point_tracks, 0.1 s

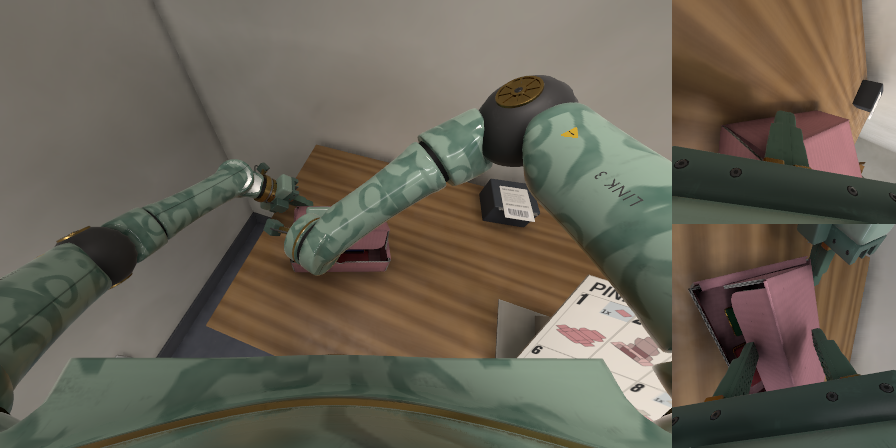R -31 17 583, -1 -6 100, 0 -100 -6, 62. L -79 -55 719, 72 23 66, 69 -40 -61, 0. Base. Head 0 57. Camera 1439, 0 -54 -84
0: (318.3, 236.2, 0.464)
1: (321.5, 247.8, 0.586)
2: (321.3, 212.6, 0.581)
10: (269.9, 190.4, 0.640)
11: (309.4, 202.3, 0.712)
12: (305.1, 205.4, 0.725)
base: (0.000, 0.000, 0.000)
head: (0.002, 1.000)

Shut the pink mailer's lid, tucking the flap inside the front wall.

0: (318.5, 240.7, 0.473)
1: (321.7, 249.2, 0.596)
2: (321.4, 217.9, 0.590)
10: (270.0, 190.6, 0.640)
11: (309.5, 202.4, 0.713)
12: (305.1, 205.5, 0.725)
head: (0.004, 1.000)
